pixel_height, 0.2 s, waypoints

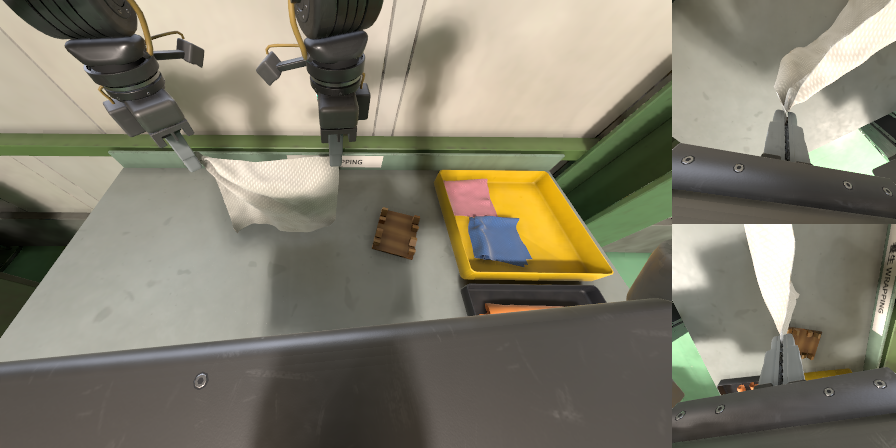R -1 268 305, 0 100 0, -8 0 100, 2. L -247 268 293, 0 100 0, 67 0 -74, 2. Base. Head -5 58. Camera 602, 0 85 53, 100 0 0

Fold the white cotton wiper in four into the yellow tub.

R334156334500500500499 L188161335500503500498 E500500
